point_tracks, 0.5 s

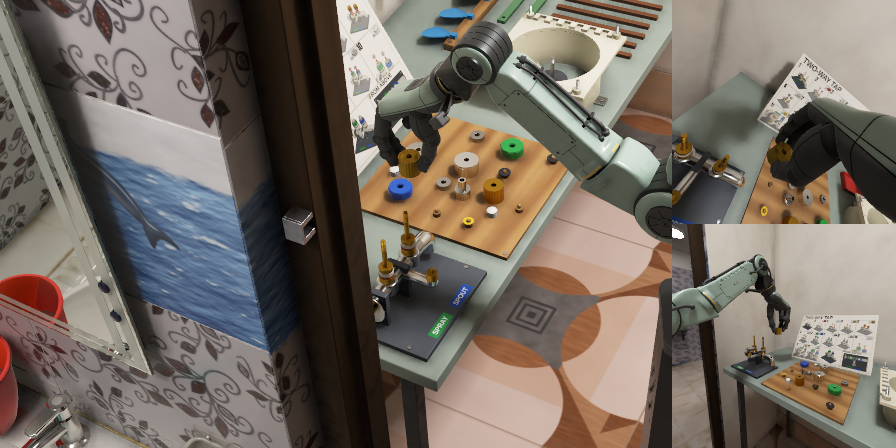R 117 -106 1776, 10 72 69, -81 -35 48, 29, tips 19 32 148, 31 79 150, 8 79 149, -13 51 67. Camera 1347, -10 -72 -68
0: (404.1, 96.2, 1.693)
1: (421.4, 161.3, 1.764)
2: (395.8, 151.6, 1.788)
3: (0.019, 0.032, 0.148)
4: (0.031, 0.079, 0.150)
5: (0.008, 0.079, 0.149)
6: (-0.013, 0.051, 0.067)

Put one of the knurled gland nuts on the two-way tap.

0: (398.8, 137.3, 1.651)
1: (413.6, 200.6, 1.725)
2: (394.8, 194.3, 1.740)
3: (0.020, 0.043, 0.145)
4: (0.030, 0.074, 0.148)
5: (0.008, 0.074, 0.148)
